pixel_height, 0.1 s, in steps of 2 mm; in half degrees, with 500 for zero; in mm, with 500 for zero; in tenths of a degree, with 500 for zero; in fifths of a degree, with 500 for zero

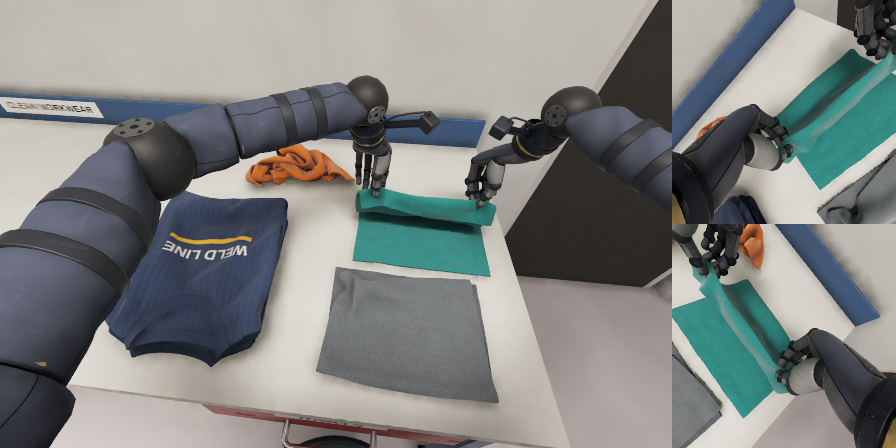R 297 451 463, -6 95 -32, -28 29 91, 2, tips 15 41 123, 21 58 125, 4 58 124, -12 54 122, -28 56 109. L 87 451 491, -3 95 -31, -32 -30 -90, 2, tips 16 -42 122, 20 -59 125, 4 -60 124, -12 -55 122, -28 -57 109. Base. Head 6 49. Camera 1376, 0 75 66, 100 0 0

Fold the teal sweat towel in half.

R477210454497500501498t503517493i499490496m500495498r500500499l500500500 L375200455496500500498t501484493i500512496m500504499r500499500l500500500 B500500500 E500500
